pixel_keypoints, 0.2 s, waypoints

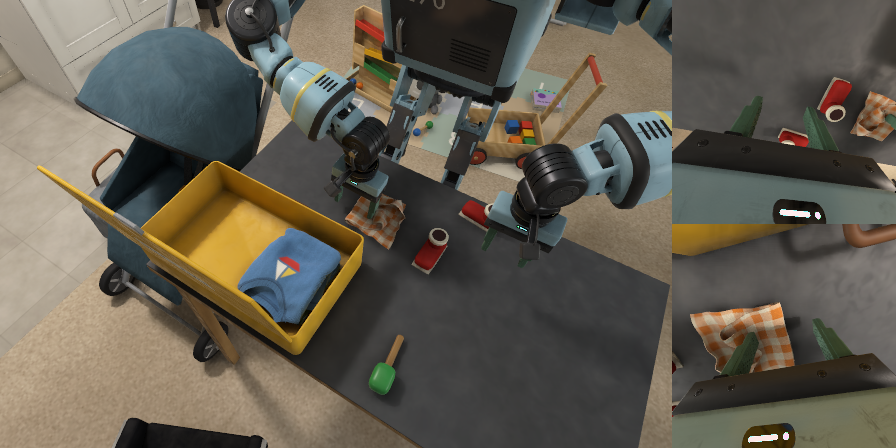R 43 -45 970, -6 54 84, -85 -47 24, 77. L 311 51 772, 0 57 82, -85 -43 30, 58. Base. Camera 806, 0 -57 -82

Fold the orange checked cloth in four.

R526422497538485497504458497 L691482501 B500500500
